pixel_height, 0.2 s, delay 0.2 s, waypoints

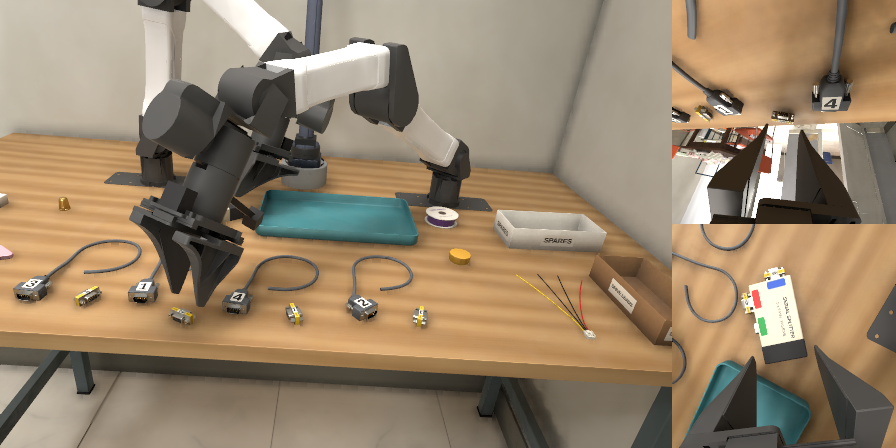R -168 318 797, -28 93 -25, -61 2 79, 75. L -151 338 485, -31 82 -48, 85 2 -52, 40. Camera 375, 3 43 90, 100 -8 0

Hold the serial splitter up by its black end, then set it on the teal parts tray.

R229194036502497501500 L186301023499491500500
